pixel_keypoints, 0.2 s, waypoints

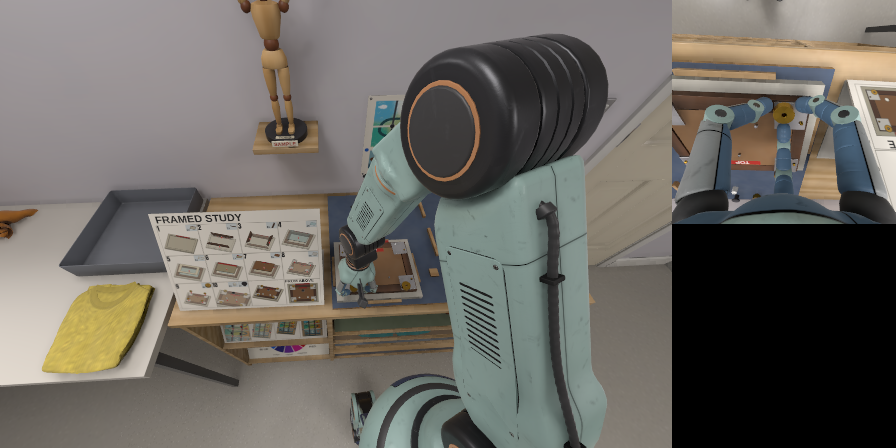R 52 180 716, 0 61 79, -91 -33 25, 31, tips 0 -23 146, 20 12 147, -21 12 147. Base. Camera 737, 0 -61 -80

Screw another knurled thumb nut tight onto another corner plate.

R520562500524591510510592489i500500500m500500500 B500500500
